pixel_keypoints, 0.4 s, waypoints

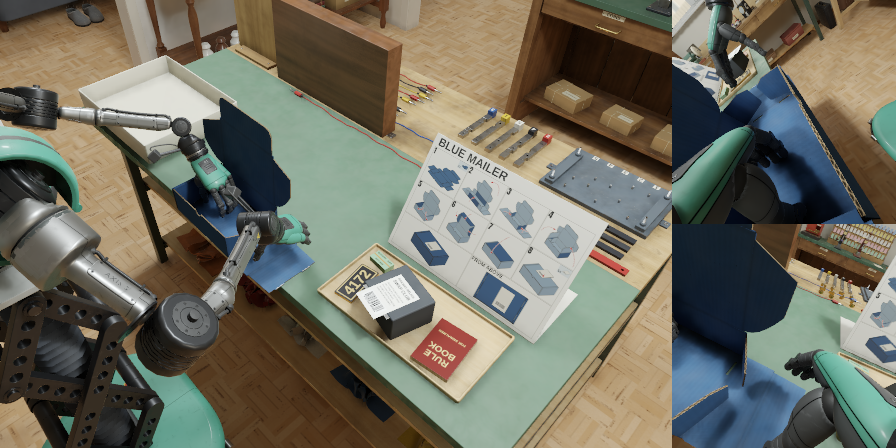R -138 48 1295, -25 54 80, 71 -46 53, 96, tips 15 -12 123, 21 106 124, 4 107 126, -13 107 122, -28 104 102. L -324 -50 1478, 1 71 71, -72 -49 49, 61, tips 16 -9 125, 21 -85 125, 4 -84 125, -13 -85 121, -28 -87 109. Base. Camera 1847, 0 -71 -71

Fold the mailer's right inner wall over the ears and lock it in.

R443487522416545521454511519t500499500i500501500m500500500r500500500l500500500 L371422505371464503387483506t496495499i500501500m500498501l500499500 B500500500
